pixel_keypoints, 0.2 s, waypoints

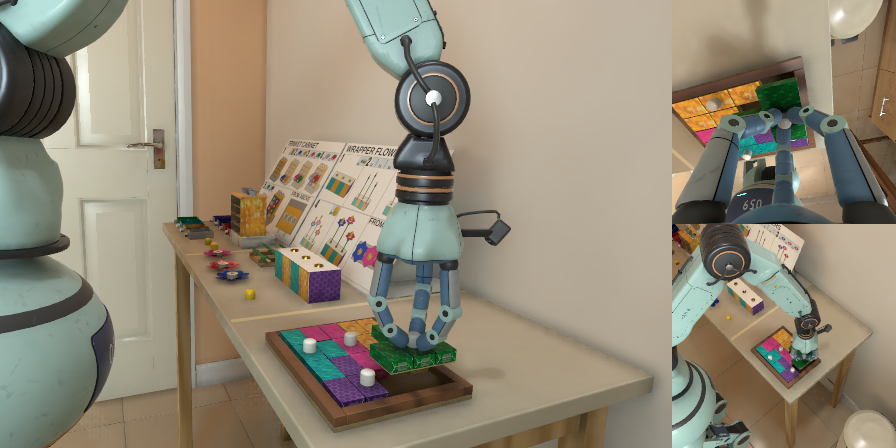R 88 122 546, -3 98 18, -33 16 -93, 9, tips 0 -11 146, 11 6 146, -12 7 146. Base. Camera 285, 4 -98 -18

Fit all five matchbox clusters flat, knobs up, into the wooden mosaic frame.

R583517507578668498575678514t500517490i478487484m523488484 B500500500
